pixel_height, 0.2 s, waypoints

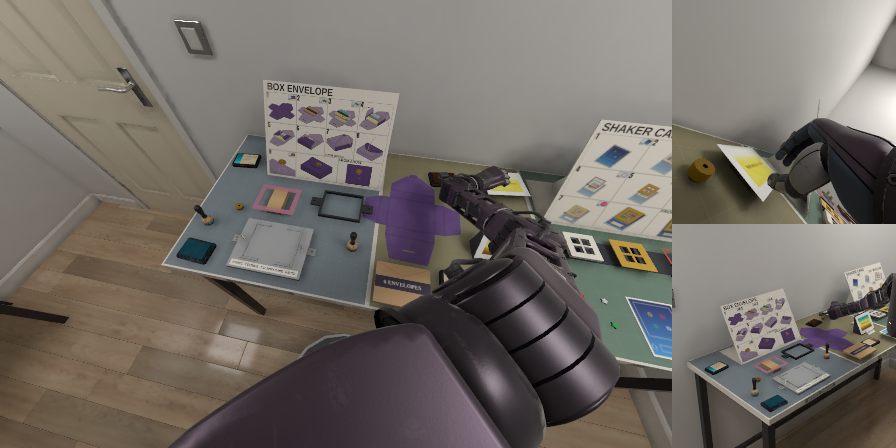R 501 539 505, 65 71 27, 65 -71 27, 18, tips 13 24 105, 18 54 105, 3 54 105, -10 55 102, -23 57 92. Base. Head -29 57. Camera 610, 0 84 54, 100 0 0

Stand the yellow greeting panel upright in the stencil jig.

R487185054500500500499t500500500i500500500m500500500r500500500l500501500 B500500500 E499498
